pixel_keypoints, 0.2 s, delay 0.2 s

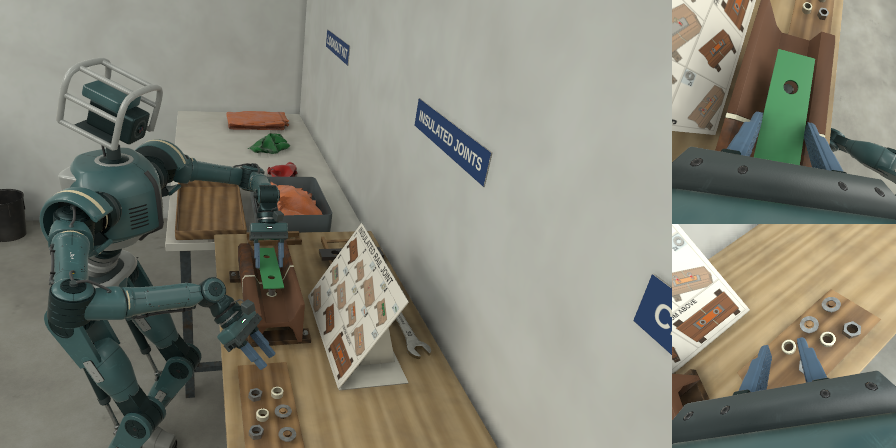R -171 324 1347, 62 78 12, -34 40 -85, 36. L -199 119 1662, 4 99 -14, -97 1 -24, 57. Base. Camera 1018, 9 -89 -45

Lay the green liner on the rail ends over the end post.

R397642500 L433506503423565504445564502 B500500500
